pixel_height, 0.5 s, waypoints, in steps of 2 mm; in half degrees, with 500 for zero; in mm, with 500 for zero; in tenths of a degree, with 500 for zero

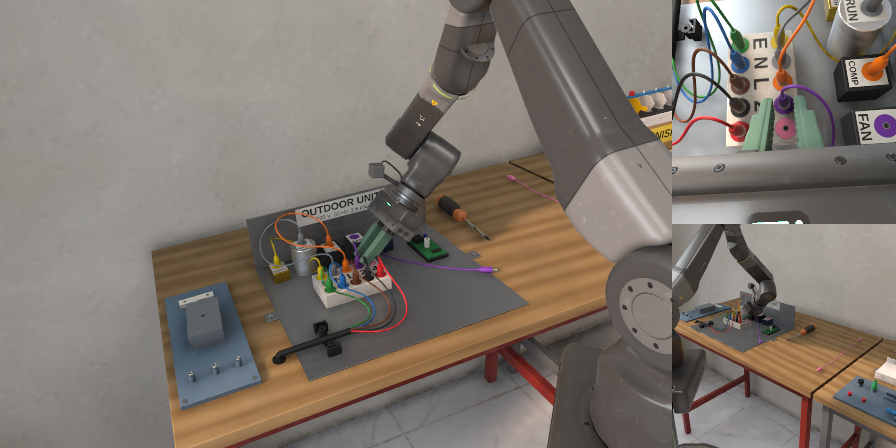R 6 502 834, -65 71 -25, -36 0 93, 19. Base. Camera 1333, -4 46 89, 100 10 0

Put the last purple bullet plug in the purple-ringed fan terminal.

R386224445481502462500 B500500500
